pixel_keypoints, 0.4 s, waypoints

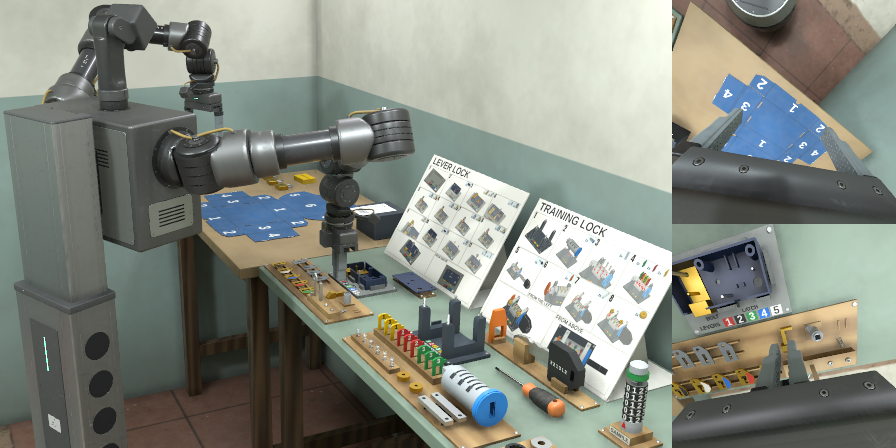R 8 119 2020, 0 95 31, 41 29 -87, 11. L -379 -260 2452, 0 95 31, -77 -20 61, 110. Base. Camera 1609, 0 -95 -31

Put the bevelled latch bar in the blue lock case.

R502525506500592506505598506 L367303500 B500500500
